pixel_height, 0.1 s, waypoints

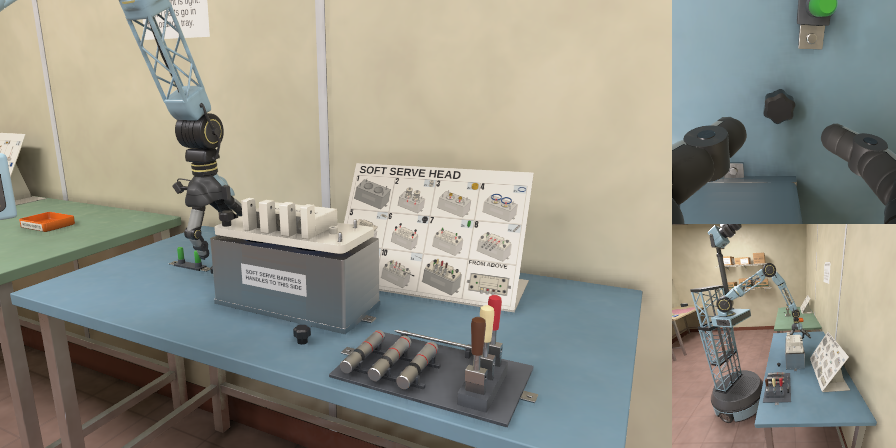R -307 398 1299, 3 100 6, 50 -7 86, 55, tips 0 -40 176, 30 125 157, 0 38 178, -30 124 157. Base. Camera 486, -1 26 96, 100 3 0

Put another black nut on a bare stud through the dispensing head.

R215254059500500500484t500509500i500500500m500491500r500500500 B500500500
